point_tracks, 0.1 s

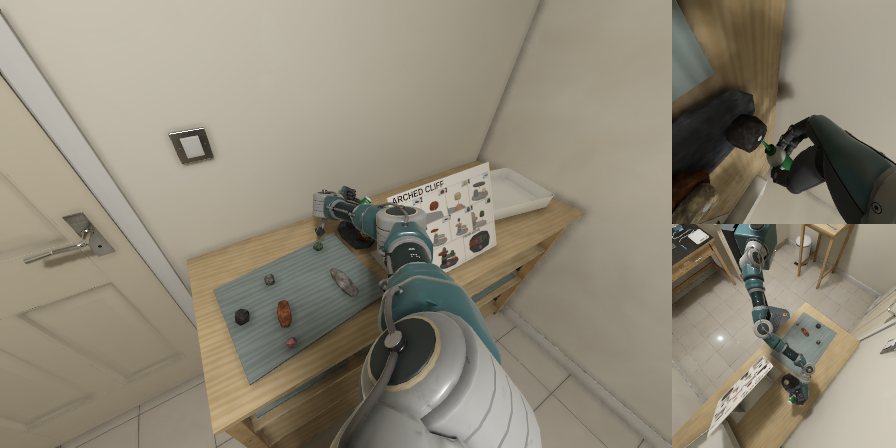R 92 -68 955, 88 13 46, -36 -47 81, 25, tips 15 26 125, 23 65 125, 6 66 125, -10 43 56, -22 41 51. Base. Head -57 41. Camera 670, 0 -75 -66
0: (331.2, 199.2, 0.900)
1: (362.1, 207.4, 0.937)
2: (356.9, 202.5, 0.974)
3: (0.015, 0.026, 0.125)
4: (0.023, 0.065, 0.125)
5: (0.006, 0.066, 0.125)
6: (-0.010, 0.043, 0.056)
7: (-0.022, 0.041, 0.051)
base: (0.000, 0.000, 0.000)
head: (-1.000, 0.720)

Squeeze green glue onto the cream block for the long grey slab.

0: (331.1, 200.0, 0.902)
1: (361.0, 207.2, 0.946)
2: (357.5, 204.0, 0.970)
3: (0.017, 0.043, 0.120)
4: (0.022, 0.054, 0.122)
5: (0.006, 0.059, 0.122)
6: (-0.010, 0.043, 0.055)
7: (-0.021, 0.041, 0.051)
head: (-0.998, 0.720)
